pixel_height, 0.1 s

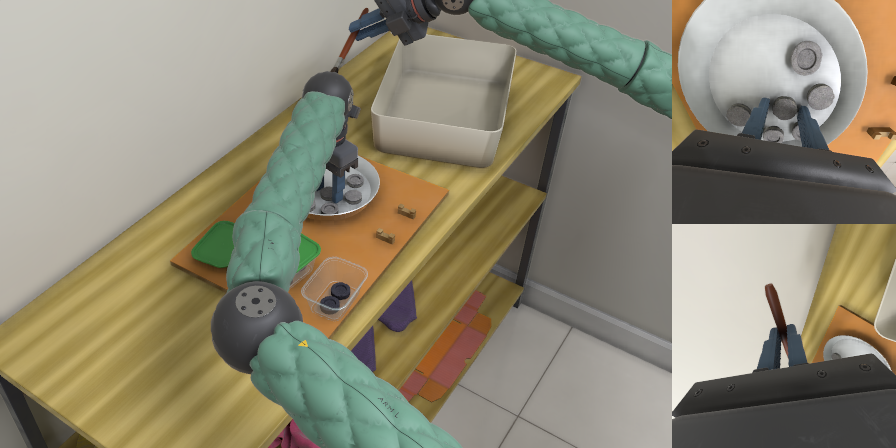R 43 711 1324, -81 52 26, 54 84 2, 11. L -15 941 1126, 0 100 0, 70 0 -71, 41. Camera 972, 0 67 74, 100 0 0

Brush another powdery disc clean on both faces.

R358029261500500500490 L327189032501500500494
